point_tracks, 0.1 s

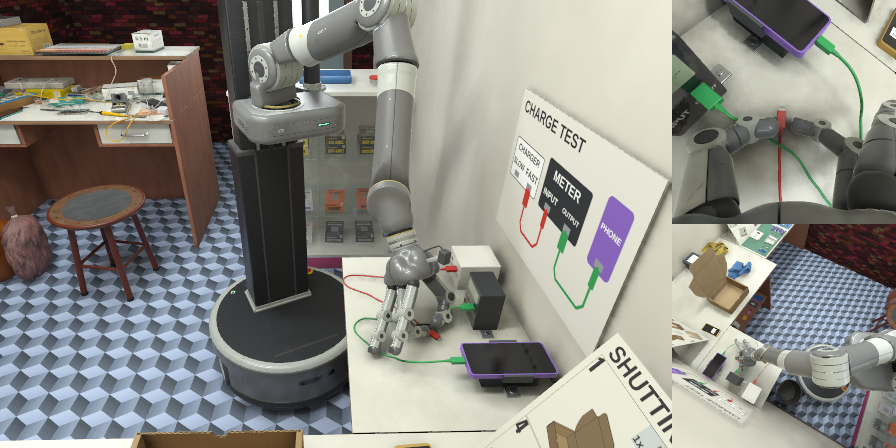R 190 213 869, 30 95 -8, -80 20 -57, 14, tips 0 -18 155, 30 123 159, 0 19 160, -30 124 157. Base. Camera 644, 0 -85 -52
0: (412.1, 272.1, 0.879)
1: (436.6, 327.6, 0.879)
2: (425.1, 333.3, 0.860)
3: (0.000, -0.018, 0.155)
4: (0.030, 0.123, 0.159)
5: (0.000, 0.019, 0.160)
6: (-0.030, 0.124, 0.157)
base: (0.000, 0.000, 0.000)

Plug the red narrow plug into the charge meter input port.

0: (411.6, 274.1, 0.883)
1: (436.5, 329.0, 0.884)
2: (423.4, 335.5, 0.862)
3: (0.000, -0.023, 0.160)
4: (0.030, 0.125, 0.156)
6: (-0.030, 0.124, 0.158)
